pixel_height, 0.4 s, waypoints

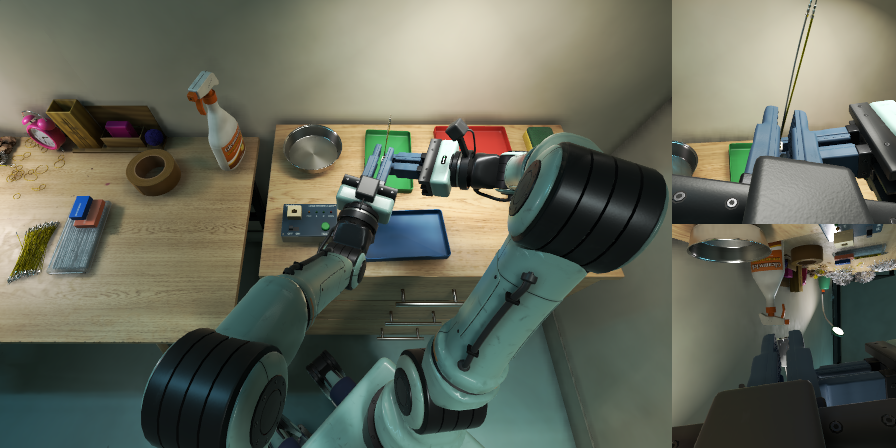R 104 535 427, -87 34 36, -34 11 -93, 10. L 86 495 416, 35 -10 93, 94 -1 -35, 12. Camera 715, 0 88 48, 100 0 0

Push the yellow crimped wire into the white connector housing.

R388163179500500500495 L380160219500500500518
